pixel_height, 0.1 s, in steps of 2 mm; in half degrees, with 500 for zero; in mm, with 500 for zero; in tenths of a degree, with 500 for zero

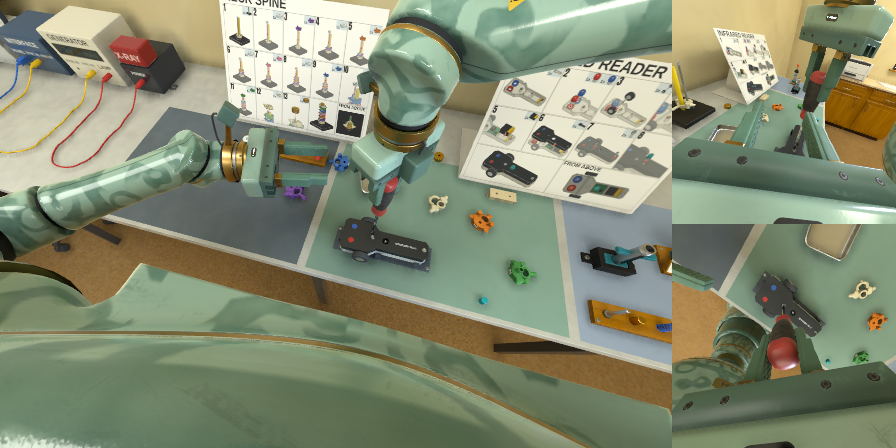R 77 342 229, 1 100 -1, 80 -1 61, 28. L -26 348 286, 100 7 2, 1 2 -100, 50. Base. Camera 1361, 0 90 45, 100 0 0

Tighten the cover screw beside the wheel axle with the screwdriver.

R385194506501501501472 L320164507500500500500
